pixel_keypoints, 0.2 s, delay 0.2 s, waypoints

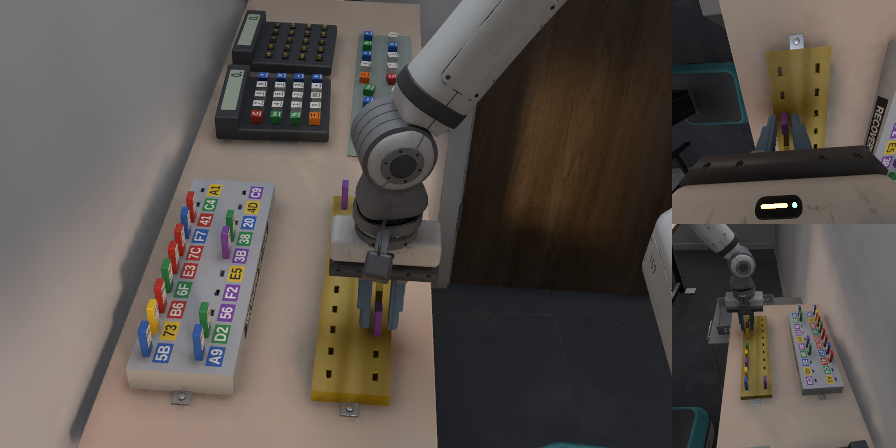R 48 101 887, -3 79 62, -100 -6 4, 20. Camera 636, 3 -79 -62

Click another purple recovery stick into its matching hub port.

R549506500551634500533633499
